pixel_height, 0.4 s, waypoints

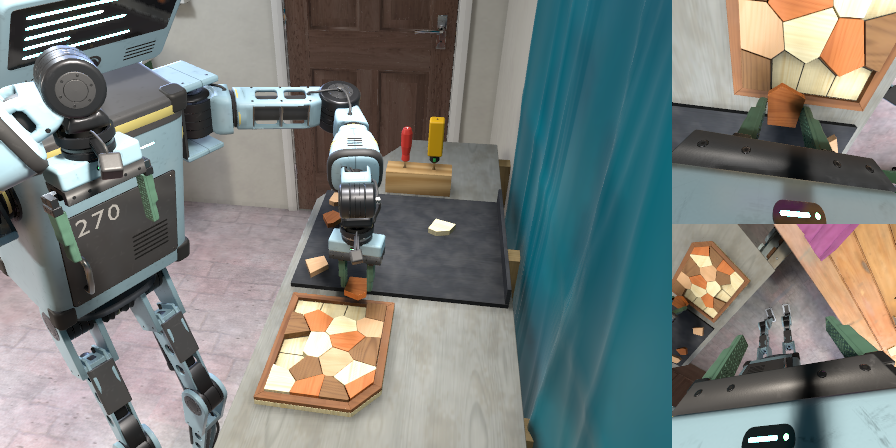R -312 430 645, 0 100 0, -64 0 -77, 110. L 25 799 973, -1 100 0, -96 -1 27, 46. Base. Camera 877, -1 55 83, 100 3 0

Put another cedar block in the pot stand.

R113229447 L354296065499501499494
